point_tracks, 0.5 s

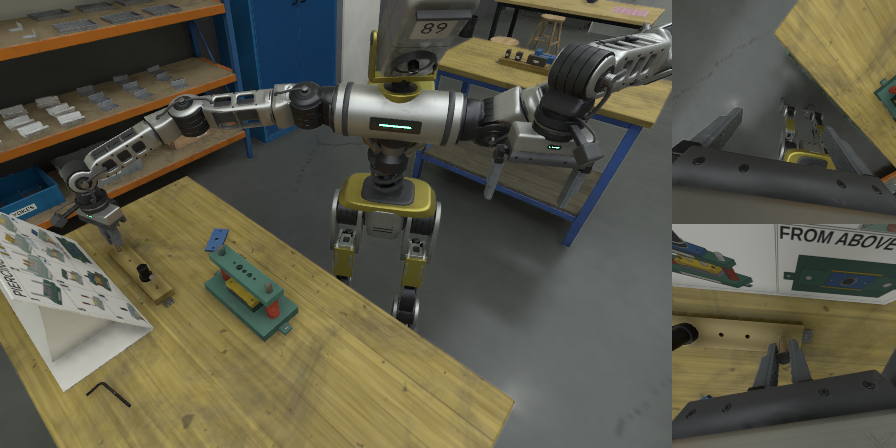R -596 45 1007, -1 74 68, -92 -28 28, 16. L 325 -50 639, -1 74 67, -98 -13 13, 110. Base. Camera 776, 1 -74 -67
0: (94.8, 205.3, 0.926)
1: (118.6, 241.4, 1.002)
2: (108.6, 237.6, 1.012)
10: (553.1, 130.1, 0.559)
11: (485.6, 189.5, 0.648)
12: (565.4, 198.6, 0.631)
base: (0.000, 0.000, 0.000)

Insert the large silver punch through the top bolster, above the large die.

0: (93.2, 201.1, 0.918)
1: (114.1, 237.8, 0.994)
2: (109.7, 234.8, 1.002)
10: (555.4, 130.2, 0.560)
11: (487.5, 189.3, 0.649)
12: (567.2, 198.7, 0.632)
